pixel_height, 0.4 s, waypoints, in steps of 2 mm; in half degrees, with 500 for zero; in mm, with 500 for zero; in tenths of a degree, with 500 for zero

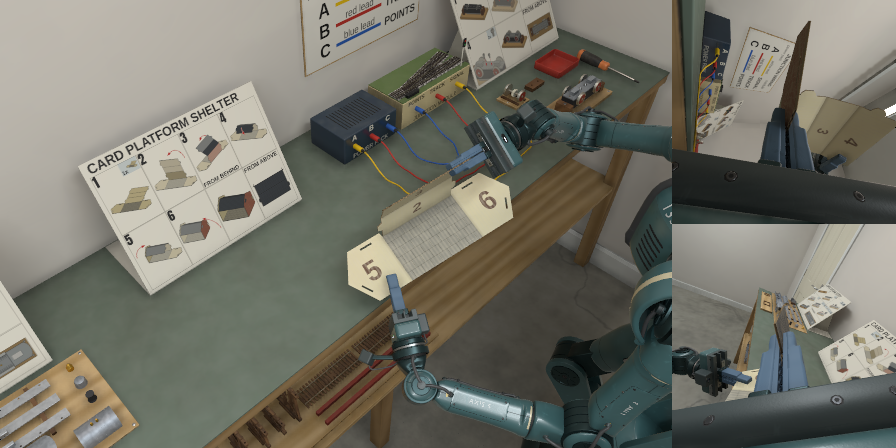R 201 741 874, -81 6 -58, -49 -61 62, 1. L 91 959 788, -20 -40 89, 0 -91 -41, 1. Base. Camera 1894, -1 71 70, 100 2 0

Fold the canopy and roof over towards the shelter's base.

R454187556545484515501 L389279464486503481501 B500500500
